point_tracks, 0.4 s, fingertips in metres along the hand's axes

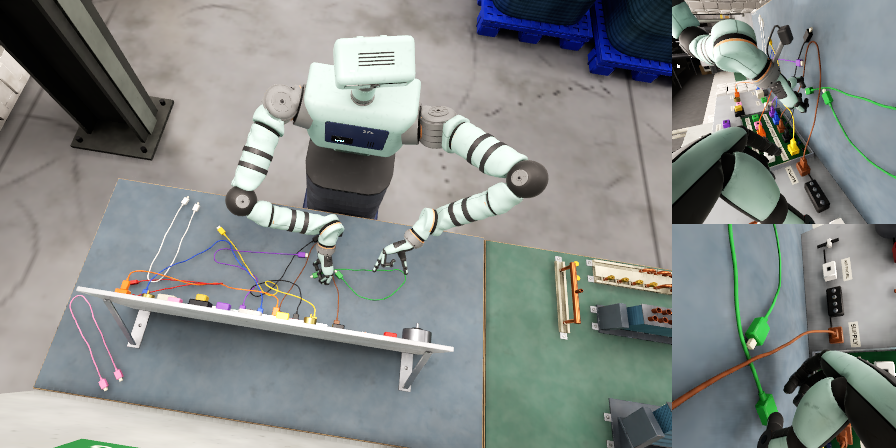R -65 178 1291, -52 47 72, 37 88 -31, 15, tips 14 20 90, 14 59 91, 5 37 62. L 170 147 1165, -9 94 33, 100 8 3, 61, tips 13 11 103, 13 -89 104, 6 -36 62. Base. Camera 1290, 6 -35 -93
0: (334.1, 260.6, 1.205)
1: (314.7, 269.7, 1.296)
2: (318.2, 278.8, 1.286)
3 thumb: (0.014, 0.020, 0.090)
4 index: (0.014, 0.059, 0.091)
5 middle: (0.005, 0.037, 0.062)
10: (394.7, 234.2, 1.125)
11: (401.9, 270.7, 1.166)
12: (376.5, 268.7, 1.163)
13 thumb: (0.013, 0.011, 0.103)
14 index: (0.013, -0.089, 0.104)
15 middle: (0.006, -0.036, 0.062)
base: (0.000, 0.000, 0.000)

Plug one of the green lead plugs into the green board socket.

0: (333.7, 262.2, 1.222)
1: (314.5, 270.1, 1.315)
2: (317.6, 279.5, 1.303)
4 index: (0.014, 0.059, 0.092)
5 middle: (0.005, 0.037, 0.063)
10: (394.7, 234.2, 1.124)
11: (401.9, 270.7, 1.166)
12: (376.4, 268.7, 1.163)
15 middle: (0.006, -0.037, 0.061)
